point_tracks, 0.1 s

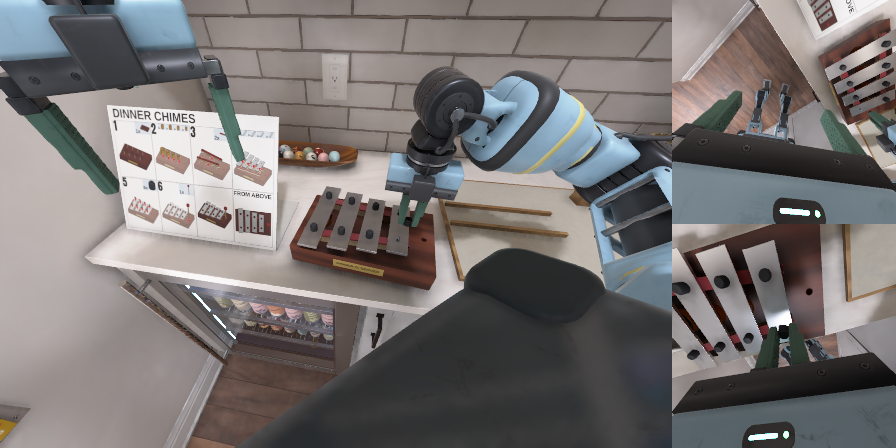R 143 -11 439, 0 70 71, 96 19 -19, 15. L -166 -64 233, 0 71 71, 86 -36 36, 110. Base. Camera 437, 0 -71 -71
0: (425.0, 162.3, 0.354)
1: (398.7, 215.6, 0.443)
2: (416.9, 218.8, 0.436)
10: (84.0, -2.9, 0.148)
11: (238.8, 146.3, 0.256)
12: (97.7, 179.2, 0.209)
base: (0.000, 0.000, 0.000)

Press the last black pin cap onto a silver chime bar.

0: (418.1, 172.0, 0.357)
1: (394.9, 223.5, 0.444)
2: (409.4, 226.2, 0.439)
10: (84.4, -2.7, 0.148)
11: (239.1, 146.3, 0.256)
12: (98.0, 179.3, 0.209)
